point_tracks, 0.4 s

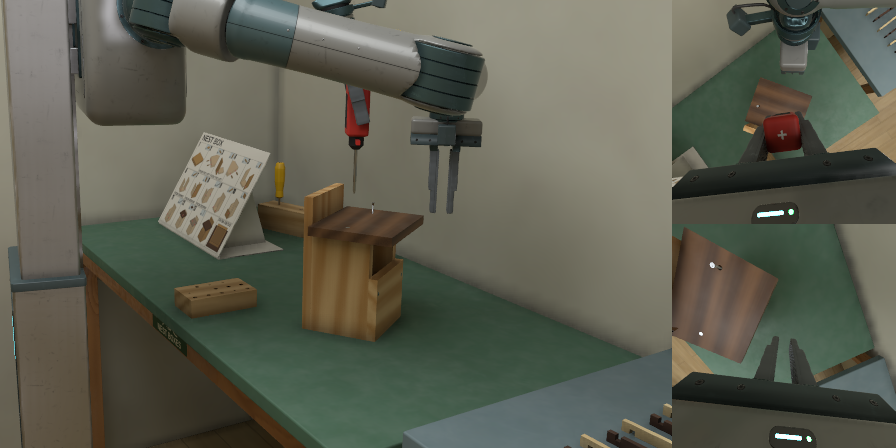R 200 -34 1524, -3 97 24, 100 5 -7, 20. L 46 -203 1507, 24 93 26, 10 25 -96, 42. Base. Camera 599, 3 -97 -25
0: (444.1, 142.2, 1.494)
1: (429.7, 204.6, 1.525)
2: (450.9, 205.5, 1.522)
10: (344.1, 51.9, 1.476)
11: (361.6, 117.1, 1.477)
12: (357.5, 113.2, 1.537)
base: (0.000, 0.000, 0.000)

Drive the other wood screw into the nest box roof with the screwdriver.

0: (444.6, 142.9, 1.496)
1: (430.1, 205.2, 1.527)
2: (451.3, 206.2, 1.524)
10: (364.3, 56.6, 1.572)
11: (380.3, 117.5, 1.579)
12: (376.4, 114.4, 1.629)
